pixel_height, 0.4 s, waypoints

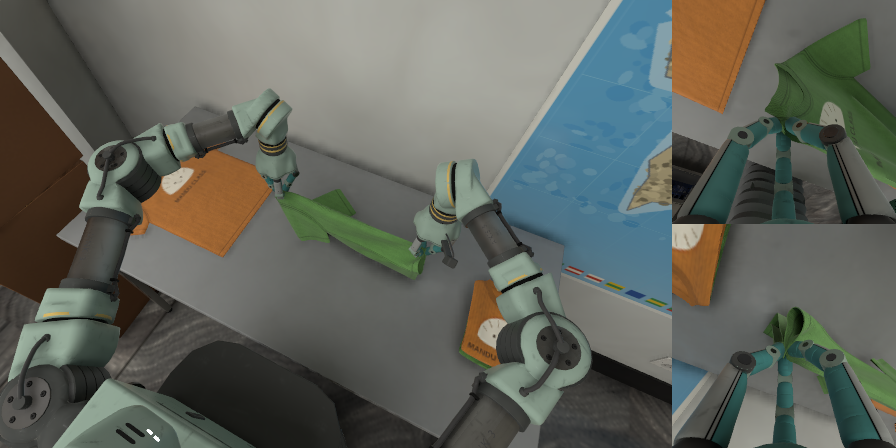R 225 694 375, 0 100 0, -90 0 43, 3, tips 0 -5 148, 9 7 147, -9 7 146. L -118 694 538, 0 100 -1, 82 0 57, 3, tips 0 10 147, 7 -5 148, -8 -5 146. Base. Camera 888, 2 85 53, 100 -3 0

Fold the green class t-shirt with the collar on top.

R420257184504500499526t500527482i471482477m529482477 L276196184504500499525t500475484i469519473m528517478 B500500500
